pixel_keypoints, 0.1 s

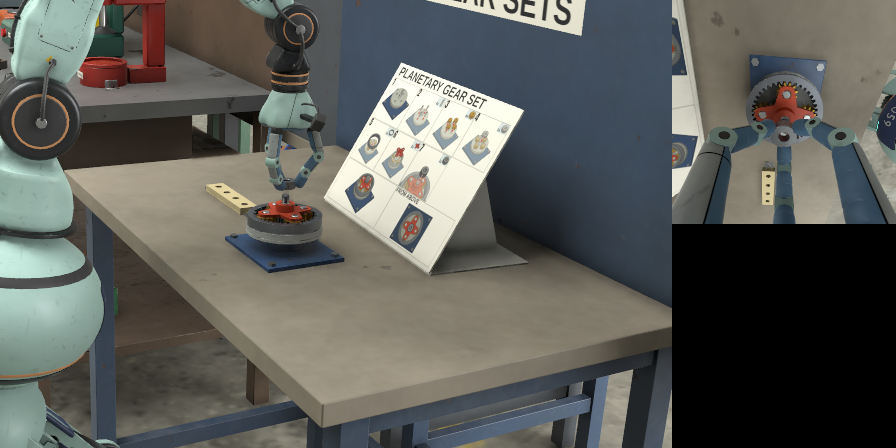R -81 -74 1771, -5 95 32, -100 -2 -8, 24, tips 0 -20 147, 17 10 147, -18 11 147. Base. Camera 619, 5 -95 -32

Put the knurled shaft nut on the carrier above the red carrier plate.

R452327500458434500441433501t500512495i486492493m514490493 B500500500
